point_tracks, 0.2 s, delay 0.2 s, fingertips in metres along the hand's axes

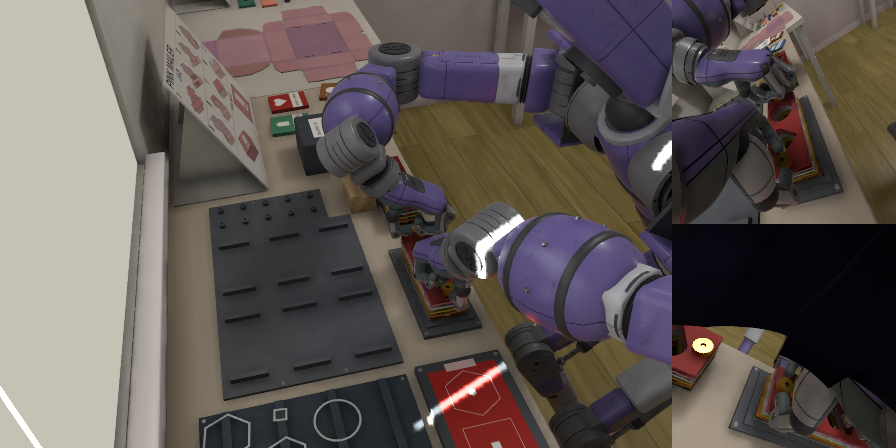R 139 21 1012, 10 78 62, 99 -11 -1, 13, tips 17 27 106, 18 66 108, 7 44 74, -10 40 66. L 161 102 911, 6 76 64, 40 57 -72, 13, tips 18 -27 106, 18 -67 108, 6 -43 74, -10 -40 66. Base. Camera 717, -7 -77 -63
0: (418.7, 175.3, 0.938)
1: (409.6, 236.8, 1.012)
2: (429.5, 234.5, 1.012)
3 thumb: (0.017, 0.027, 0.106)
4 index: (0.018, 0.066, 0.108)
5 middle: (0.007, 0.044, 0.074)
6 ring: (-0.010, 0.040, 0.066)
10: (448.6, 231.2, 0.834)
11: (449.8, 299.8, 0.899)
12: (438.2, 285.4, 0.923)
13 thumb: (0.018, -0.027, 0.106)
14 index: (0.018, -0.067, 0.108)
15 middle: (0.006, -0.043, 0.074)
16 ring: (-0.010, -0.040, 0.066)
base: (0.000, 0.000, 0.000)

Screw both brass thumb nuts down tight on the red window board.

0: (420.0, 176.3, 0.937)
1: (412.7, 239.4, 1.008)
2: (426.2, 232.1, 1.019)
3 thumb: (0.017, 0.031, 0.106)
4 index: (0.018, 0.062, 0.108)
5 middle: (0.007, 0.043, 0.073)
6 ring: (-0.010, 0.040, 0.065)
10: (450.5, 230.6, 0.834)
11: (453.3, 296.3, 0.904)
12: (436.1, 288.6, 0.917)
13 thumb: (0.018, -0.031, 0.106)
14 index: (0.018, -0.063, 0.108)
